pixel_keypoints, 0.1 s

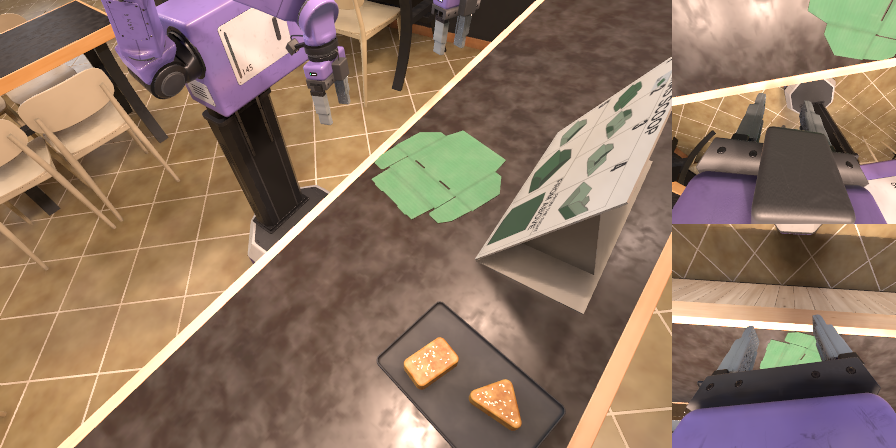R -2 -265 862, 19 67 72, 48 -70 53, 76. L 270 -428 896, 6 64 76, -87 40 -27, 50. Base. Camera 647, -15 -60 -78

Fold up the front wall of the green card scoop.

R515258502526346492531329481 L630170483600255486629256470 B500500500
